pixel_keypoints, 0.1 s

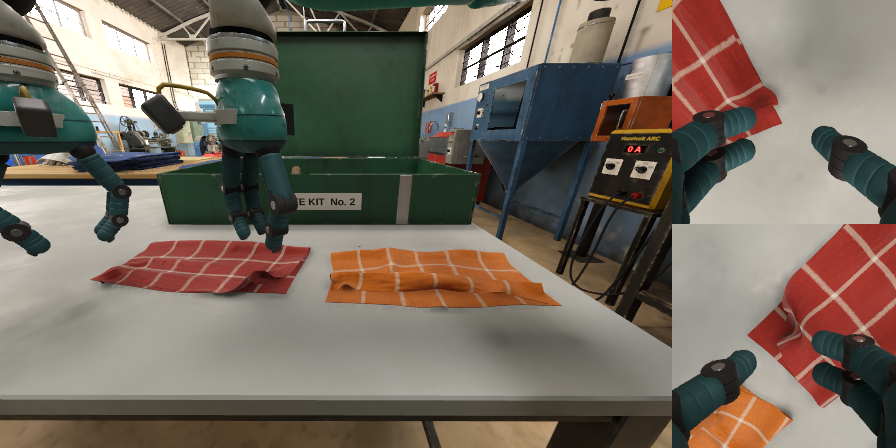R -84 7 274, -1 94 35, -67 -26 69, 36, tips 0 -27 146, 12 26 147, -12 26 147. L -297 10 270, -1 94 34, -63 26 -73, 35, tips 0 27 145, 12 -26 146, -12 -26 146. Base. Head 0 20. Camera 172, 0 -94 -34

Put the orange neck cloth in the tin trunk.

R413330498436512502415495491t500500500i500499500m500499500 L192334500195520493271498505t500500500i500500500m500500500 E500500
